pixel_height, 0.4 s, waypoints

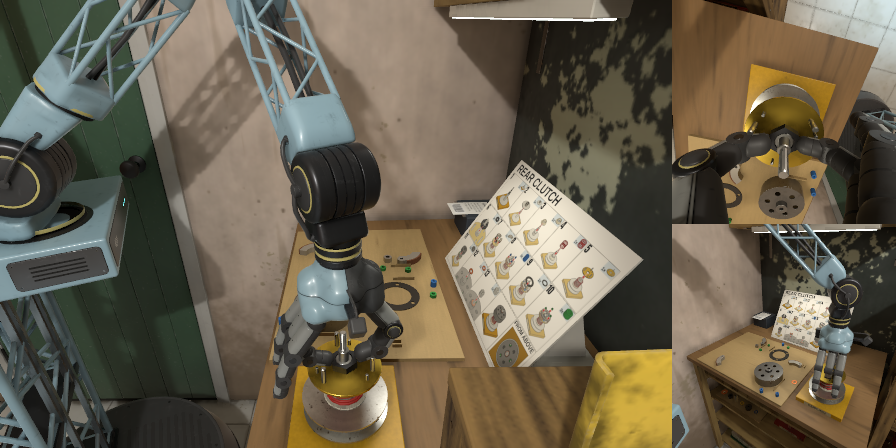R -4 447 433, 1 100 0, -99 1 -15, 30, tips 0 -27 158, 30 95 176, 0 25 159, -30 94 176. Camera 570, -2 46 89, 100 4 0

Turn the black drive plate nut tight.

R343351137500494500510t500494500i500507496m500505500r500507497
